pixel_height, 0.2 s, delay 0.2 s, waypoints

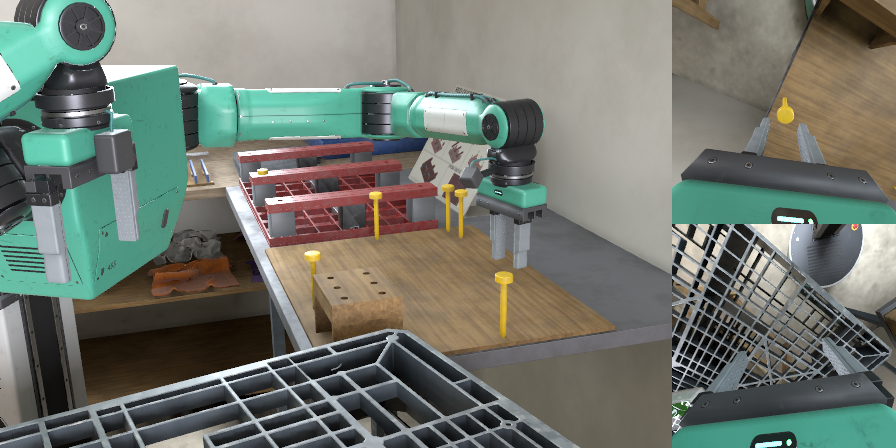R -242 240 732, 0 100 0, 29 0 96, 110. L 253 430 1187, 0 100 1, -48 -1 88, 40. Base. Camera 576, -1 29 96, 100 4 0

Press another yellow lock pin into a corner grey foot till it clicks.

R095247337500500500500 L504263134 B500500500
